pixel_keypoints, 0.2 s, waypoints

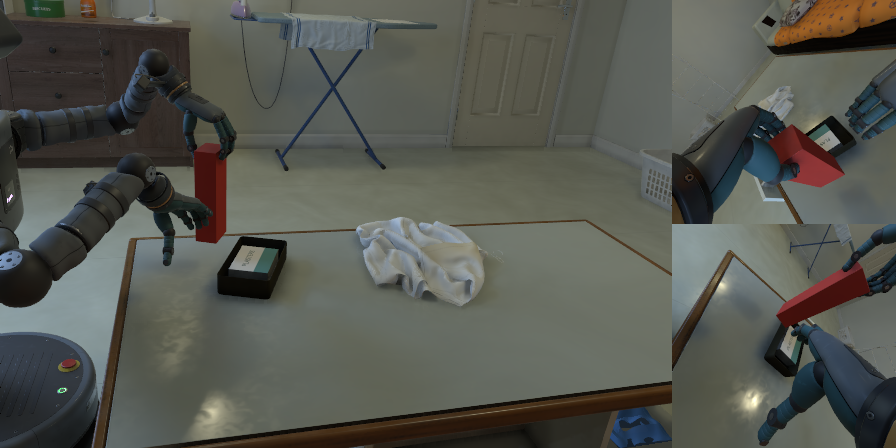R -305 46 1145, 19 90 39, 9 -41 91, 96, tips 15 -33 110, 21 126 110, 4 127 112, -13 128 108, -30 123 86. L -278 -156 1274, 6 93 37, -98 -1 19, 46, tips 15 -14 124, 21 -76 126, 4 -75 125, -13 -75 122, -28 -76 109. Camera 671, 7 -91 -40

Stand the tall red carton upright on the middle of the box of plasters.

R328450500t500500499i500500500m500500500r500500500l500500500 L387307486384389485406389488t499492499i500503499m500501499r500502500l500500500
